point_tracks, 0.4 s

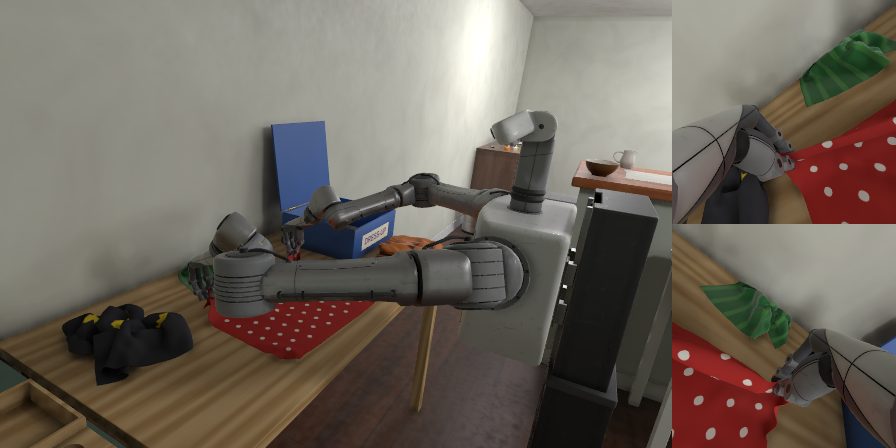R -147 100 1498, -7 95 30, -85 -22 47, 0, tips 17 41 135, 26 52 135, 6 52 136, -11 51 131. L -340 184 1199, -7 95 31, 85 22 -47, 0, tips 17 -43 135, 26 -55 136, 7 -52 135, -11 -51 131. Base. Camera 1426, 7 -95 -31
0: (292.6, 218.7, 1.462)
1: (293.4, 253.6, 1.493)
2: (288.6, 252.1, 1.503)
3: (0.017, 0.041, 0.135)
4: (0.026, 0.052, 0.135)
5: (0.006, 0.052, 0.136)
6: (-0.011, 0.051, 0.131)
10: (207.5, 250.1, 1.163)
11: (210.8, 292.9, 1.195)
12: (205.4, 290.7, 1.204)
13: (0.017, -0.043, 0.135)
14: (0.026, -0.055, 0.136)
15: (0.007, -0.052, 0.135)
16: (-0.011, -0.051, 0.131)
base: (0.000, 0.000, 0.000)

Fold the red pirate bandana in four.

0: (302.1, 212.2, 1.435)
1: (302.9, 247.8, 1.467)
2: (297.9, 246.4, 1.477)
3: (0.023, 0.084, 0.111)
4: (0.018, 0.028, 0.122)
5: (0.005, 0.038, 0.128)
10: (216.8, 242.4, 1.136)
11: (220.3, 286.4, 1.168)
12: (214.8, 284.3, 1.178)
13: (0.024, -0.086, 0.110)
14: (0.018, -0.028, 0.121)
15: (0.005, -0.041, 0.128)
16: (-0.011, -0.052, 0.132)
